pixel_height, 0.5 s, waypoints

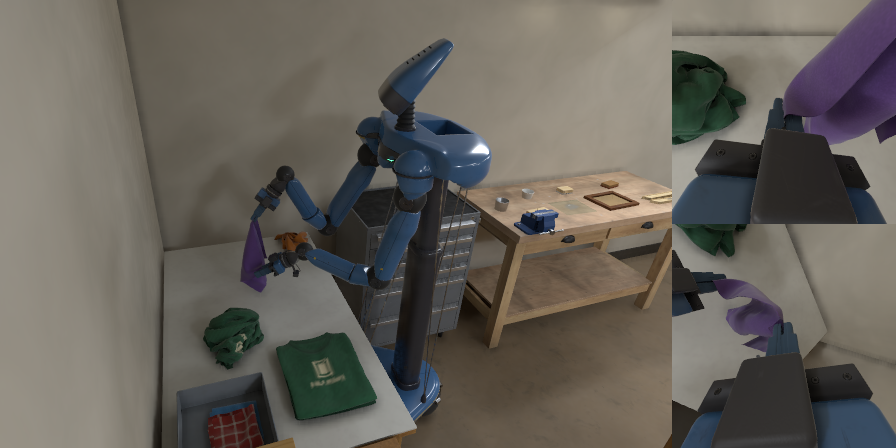R -314 842 1590, -57 79 -21, -82 -58 6, 2. L -292 1047 1485, -86 50 0, 0 1 100, 6. Base. Camera 1206, 1 48 88, 100 -3 0

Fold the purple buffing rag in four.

R253216355497492495501 L257268185481518477497 B500500500
